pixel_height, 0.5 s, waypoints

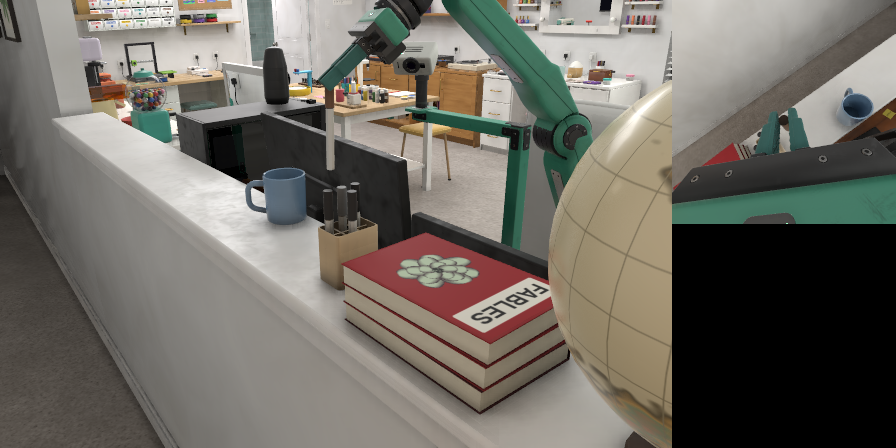R -13 109 845, -74 65 -17, -18 4 98, 13. Camera 389, -1 37 93, 100 4 0

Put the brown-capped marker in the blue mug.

R290093236474557506487
